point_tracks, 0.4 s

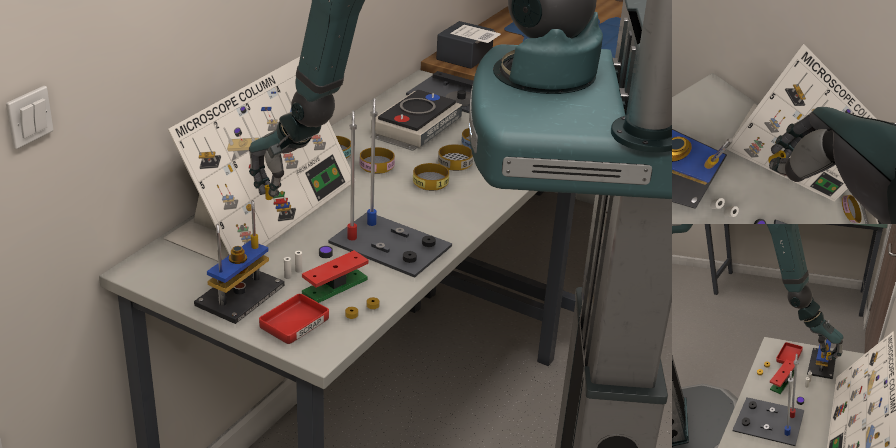R -127 -68 2098, 0 85 52, -68 -38 63, 4, tips 16 36 124, 24 55 125, 6 56 125. Base. Camera 1220, 0 -85 -53
0: (265.6, 130.4, 2.036)
1: (272.0, 189.4, 2.091)
2: (263.8, 184.8, 2.106)
3: (0.016, 0.036, 0.124)
4: (0.024, 0.055, 0.125)
5: (0.006, 0.056, 0.125)
base: (0.000, 0.000, 0.000)

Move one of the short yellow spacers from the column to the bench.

0: (270.5, 176.2, 2.095)
1: (275.8, 231.6, 2.152)
2: (269.3, 227.6, 2.165)
3: (0.016, 0.045, 0.121)
4: (0.022, 0.051, 0.124)
5: (0.005, 0.051, 0.123)
base: (0.000, 0.000, 0.001)
